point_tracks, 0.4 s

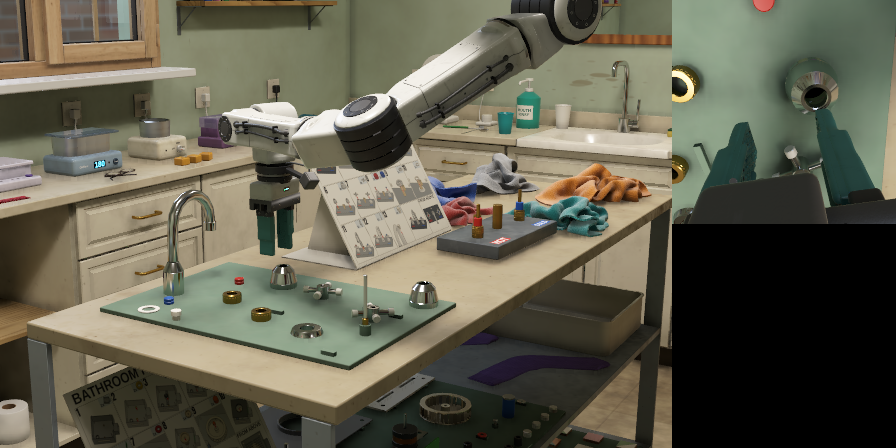R -110 39 1754, 1 97 23, 51 -20 83, 47. Base. Camera 529, 0 -97 -23
0: (273.8, 179.9, 1.727)
1: (264.9, 248.2, 1.727)
2: (285.4, 240.2, 1.782)
base: (0.000, 0.000, 0.000)

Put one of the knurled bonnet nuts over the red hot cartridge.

0: (236.7, 201.6, 1.678)
1: (231.3, 272.3, 1.674)
2: (245.5, 262.4, 1.736)
